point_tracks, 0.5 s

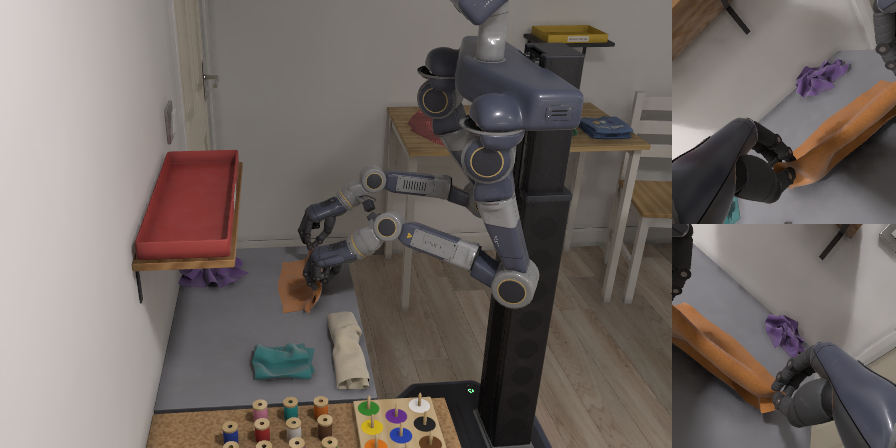R -63 54 1871, -27 89 37, -93 -16 -32, 0, tips 16 42 123, 24 55 125, 6 53 124, -10 43 56, -22 42 51. L -43 144 1689, -28 86 44, 96 27 8, 0, tips 17 -43 122, 25 -56 125, 5 -52 124, -10 -43 56, -22 -42 51. Base. Camera 942, 0 -90 -44
0: (323.4, 202.7, 1.827)
1: (314.9, 243.8, 1.874)
2: (307.8, 242.7, 1.868)
3: (0.016, 0.042, 0.123)
4: (0.024, 0.055, 0.125)
5: (0.006, 0.053, 0.124)
6: (-0.010, 0.043, 0.056)
7: (-0.022, 0.042, 0.051)
10: (330.9, 240.8, 1.637)
11: (321.0, 284.0, 1.690)
12: (313.0, 281.8, 1.688)
13: (0.017, -0.043, 0.122)
14: (0.025, -0.056, 0.125)
15: (0.005, -0.052, 0.124)
16: (-0.010, -0.043, 0.056)
17: (-0.022, -0.042, 0.051)
base: (0.000, 0.000, 0.000)

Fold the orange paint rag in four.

0: (338.4, 210.6, 1.842)
1: (324.5, 250.4, 1.885)
2: (317.8, 248.6, 1.878)
3: (0.017, 0.057, 0.117)
4: (0.022, 0.045, 0.121)
5: (0.005, 0.045, 0.120)
7: (-0.021, 0.042, 0.052)
10: (347.6, 250.3, 1.648)
11: (331.5, 291.4, 1.701)
12: (323.9, 288.4, 1.698)
13: (0.018, -0.061, 0.114)
14: (0.021, -0.043, 0.120)
15: (0.005, -0.045, 0.120)
17: (-0.021, -0.041, 0.052)
